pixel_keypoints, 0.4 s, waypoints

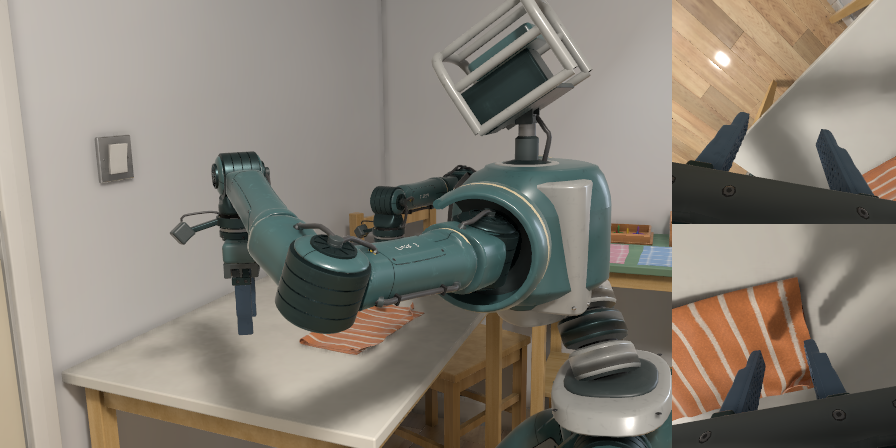R 118 156 1416, 4 98 19, 57 -18 80, 41. L -129 135 950, 3 98 18, -6 -18 98, 70. Base. Camera 1237, -4 -98 -19

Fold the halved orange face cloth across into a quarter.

R551528499546614501559604497 L407517501413623500410652500
